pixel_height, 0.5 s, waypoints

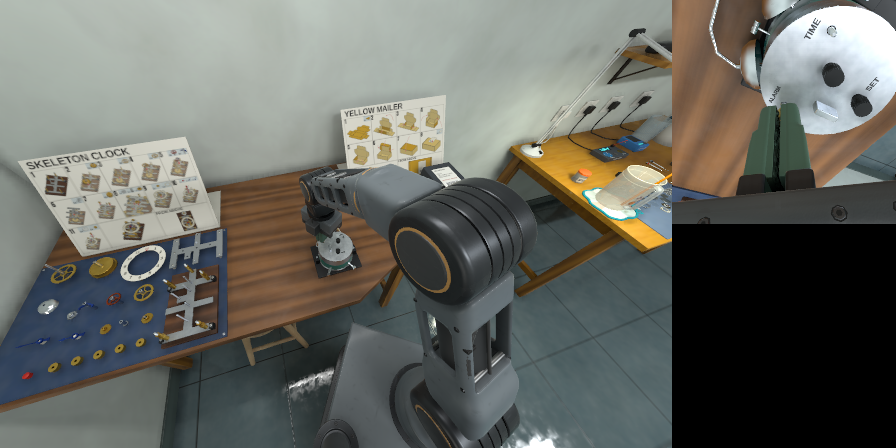R -38 535 377, 0 100 0, 82 0 -58, 1. Base. Head 17 52. Camera 643, 0 79 61, 100 0 0

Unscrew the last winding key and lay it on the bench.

R346215122501531500499 B500500500
